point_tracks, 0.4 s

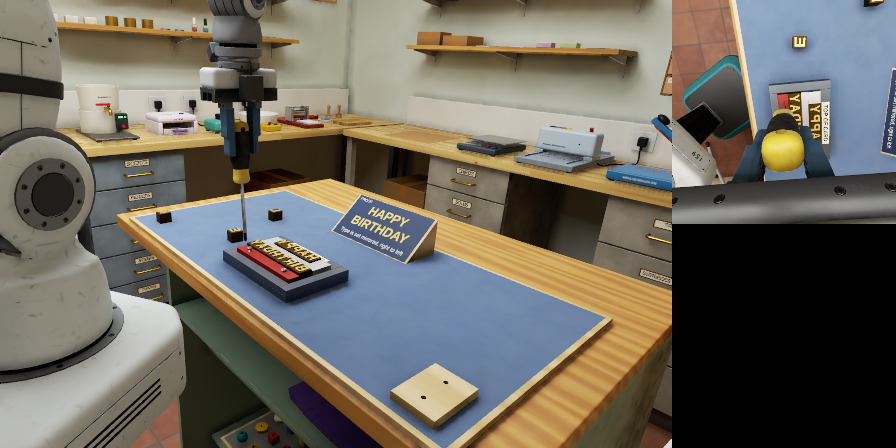R -153 -125 764, -4 94 34, 75 -20 63, 31. Base. Camera 360, 5 -94 -33
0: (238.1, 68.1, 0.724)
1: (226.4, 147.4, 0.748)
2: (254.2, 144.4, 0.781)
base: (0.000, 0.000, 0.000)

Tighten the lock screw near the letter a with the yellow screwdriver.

0: (240.0, 68.6, 0.719)
1: (230.9, 148.0, 0.746)
2: (253.4, 145.5, 0.773)
